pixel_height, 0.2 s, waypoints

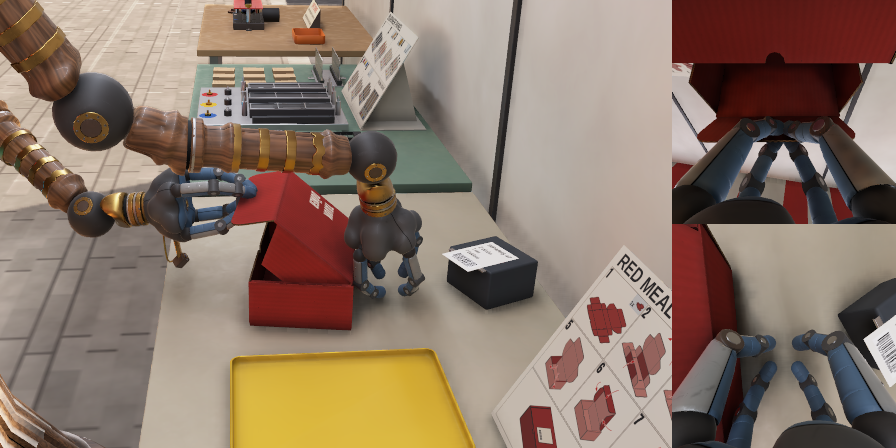R 119 671 1268, 19 93 33, 67 12 -73, 40, tips 0 -30 179, 30 0 179, 0 30 179, -29 0 179. L -138 530 1293, 99 -16 -3, 13 70 70, 3, tips 0 10 177, 11 0 178, -1 -12 178, -11 -2 178. Base. Camera 705, 1 41 91, 100 -3 0

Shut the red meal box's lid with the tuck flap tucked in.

R390278033500500500501t500501500i500500500m500500500r500499500 L251201165500500499497t500497498i496499498m500505497r504501497 B500500500
